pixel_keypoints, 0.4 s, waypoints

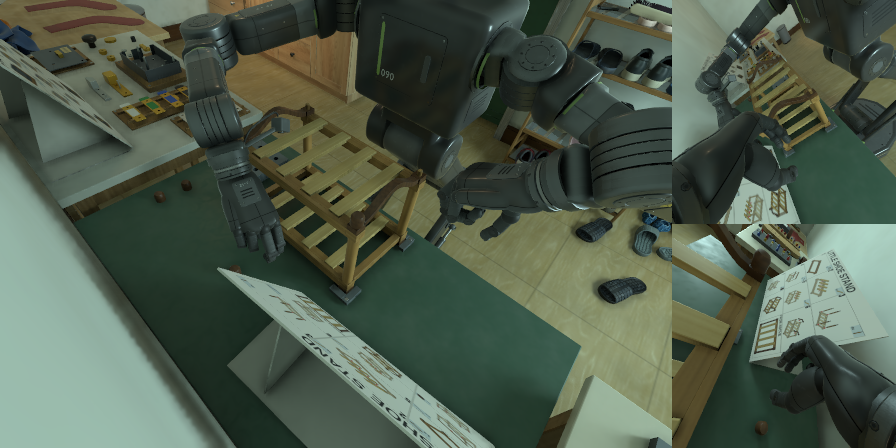R -128 33 619, -6 66 75, 54 65 -53, 35, tips 15 22 125, 24 72 126, 6 72 125, -10 40 66, -22 39 60. L 199 -3 501, 0 61 79, 71 56 -43, 36, tips 15 -21 124, 24 -72 126, 7 -72 125, -10 -40 66, -21 -39 60. Base. Camera 635, 7 -66 -75

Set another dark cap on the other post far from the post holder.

R384492626387539604405565614t500500500i500500500m500500500r500500499l500500500 L665404500649511502618481498t500500500m500500500r500500500l500500500 B500500500
